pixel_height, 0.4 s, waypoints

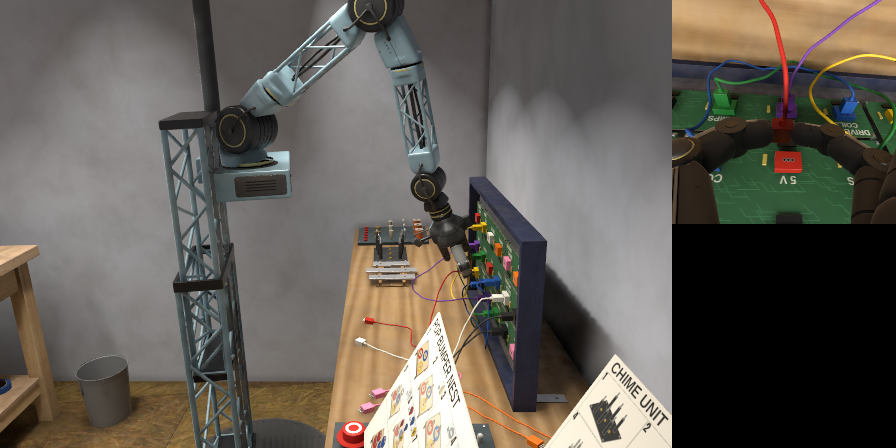R 335 561 1404, 37 93 2, 3 -3 100, 14, tips 0 -21 157, 30 120 161, 0 16 160, -30 125 157. Base. Camera 753, -1 28 96, 100 5 0

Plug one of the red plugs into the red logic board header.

R467270190500500500486t500510495i500500500m500485492r500500500
